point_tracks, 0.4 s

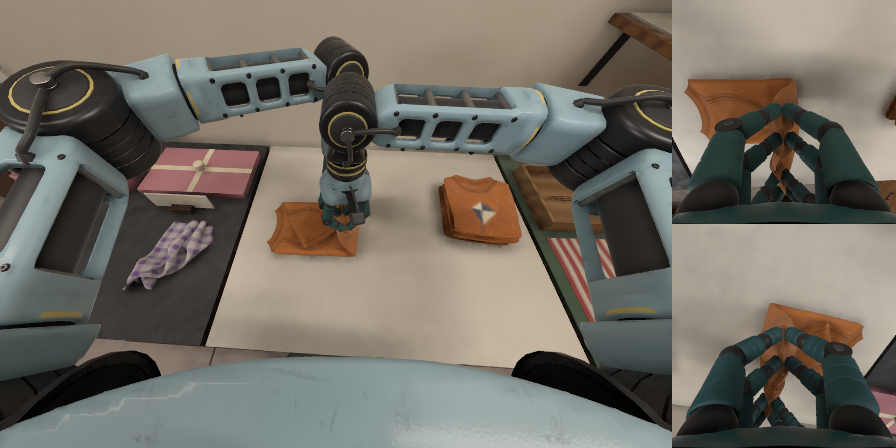R 15 -12 453, 0 54 84, -98 16 -10, 0, tips 19 -8 132, 19 8 131, -19 8 130, -19 -9 132. L 20 -104 512, 7 55 83, 100 -1 -8, 0, tips 18 5 132, 19 -10 131, -19 -9 130, -19 9 132. Base. Head 0 57. Camera 514, 0 -54 -84
0: (344.6, 174.0, 0.352)
1: (347.4, 216.4, 0.454)
2: (337.7, 218.0, 0.452)
3: (0.019, -0.008, 0.132)
4: (0.019, 0.008, 0.131)
5: (-0.019, 0.008, 0.130)
6: (-0.019, -0.009, 0.132)
10: (341.5, 130.6, 0.412)
11: (348.1, 177.5, 0.511)
12: (339.4, 177.7, 0.513)
13: (0.018, 0.005, 0.132)
14: (0.019, -0.010, 0.131)
15: (-0.019, -0.009, 0.130)
16: (-0.019, 0.009, 0.132)
base: (0.000, 0.000, 0.000)
head: (0.001, 0.999)

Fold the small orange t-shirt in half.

0: (368.9, 167.8, 0.360)
1: (366.2, 210.6, 0.462)
2: (356.8, 211.9, 0.461)
3: (0.018, 0.026, 0.107)
4: (0.019, -0.035, 0.091)
5: (-0.019, -0.035, 0.092)
6: (-0.019, 0.036, 0.091)
10: (364.5, 126.1, 0.420)
11: (366.8, 172.9, 0.519)
12: (358.1, 172.9, 0.521)
13: (0.019, -0.030, 0.105)
14: (0.019, 0.035, 0.092)
15: (-0.019, 0.033, 0.093)
16: (-0.019, -0.036, 0.092)
base: (-0.013, 0.021, 0.025)
